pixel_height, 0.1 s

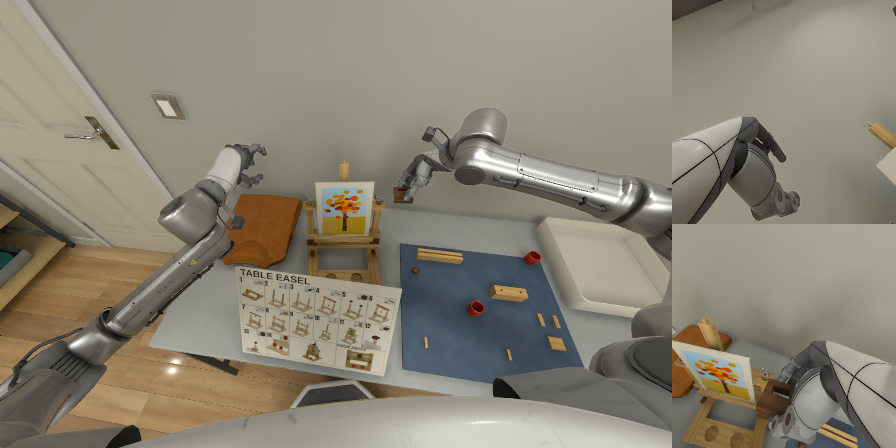R 186 470 482, -43 87 -24, 10 32 94, 42, tips 13 20 134, 25 78 135, 7 78 135, -11 47 60. L -194 407 516, 30 60 75, -20 80 -56, 28, tips 14 -20 134, 16 -82 135, 7 -47 80, -11 -44 71. Base. Camera 825, 0 79 62, 100 0 0

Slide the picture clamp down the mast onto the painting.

R386175387499498500485t500517497i499492499m500493498r500500500 L260164418500500500499t500501500i500500500m500500500r500500500 B500500500
